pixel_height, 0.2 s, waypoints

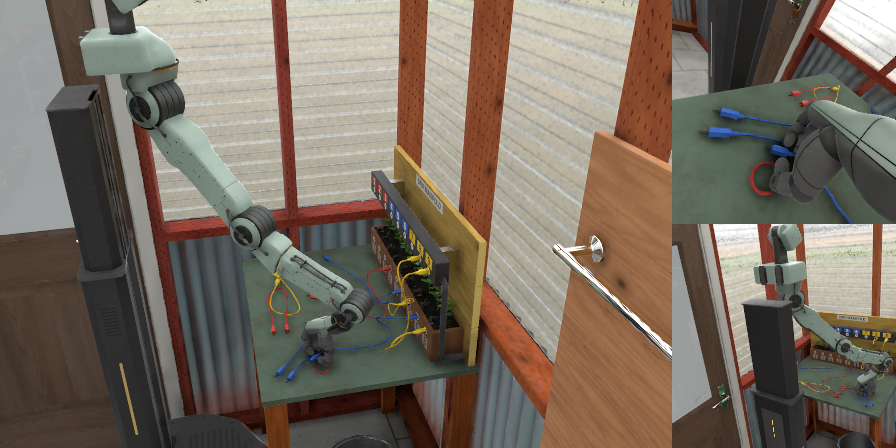R -81 1121 1375, -11 99 -8, -60 0 80, 12, tips 23 35 128, 23 78 130, 8 53 90, -13 48 79. Base. Camera 1121, -1 45 89, 100 2 0

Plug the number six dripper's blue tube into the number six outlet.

R316359000500500500500t500500500i499500501m499500500r500500500 B500500500
